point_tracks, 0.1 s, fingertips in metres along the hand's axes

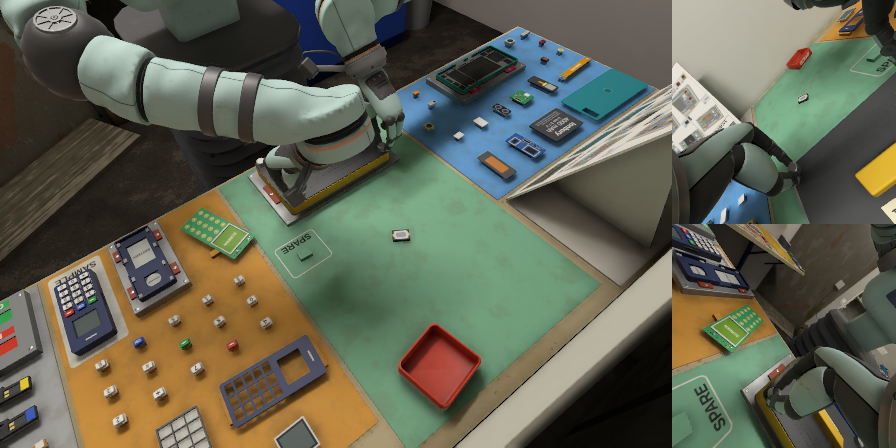R -67 -45 609, 9 58 81, -75 -49 44, 3, tips 14 28 104, 13 50 105, 6 38 53. L 78 -136 660, 8 59 81, -63 -59 50, 3, tips 12 -28 104, 13 -50 106, 6 -38 53. Base. Camera 500, -9 -59 -80
0: (274.4, 134.0, 0.512)
1: (296.6, 197.0, 0.604)
2: (286.1, 190.2, 0.614)
3 thumb: (0.014, 0.028, 0.104)
4 index: (0.013, 0.050, 0.105)
5 middle: (0.006, 0.038, 0.053)
10: (383.2, 78.1, 0.563)
11: (377.2, 138.2, 0.666)
12: (386.8, 145.0, 0.654)
13 thumb: (0.012, -0.028, 0.104)
14 index: (0.013, -0.050, 0.106)
15 middle: (0.006, -0.038, 0.053)
base: (0.000, 0.000, 0.000)

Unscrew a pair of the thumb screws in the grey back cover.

0: (275.2, 133.1, 0.514)
1: (296.4, 195.9, 0.606)
2: (285.7, 191.6, 0.613)
3 thumb: (0.014, 0.042, 0.099)
4 index: (0.015, 0.040, 0.101)
10: (381.4, 78.4, 0.564)
11: (376.1, 139.8, 0.665)
12: (385.9, 144.4, 0.656)
13 thumb: (0.015, -0.039, 0.100)
14 index: (0.015, -0.036, 0.101)
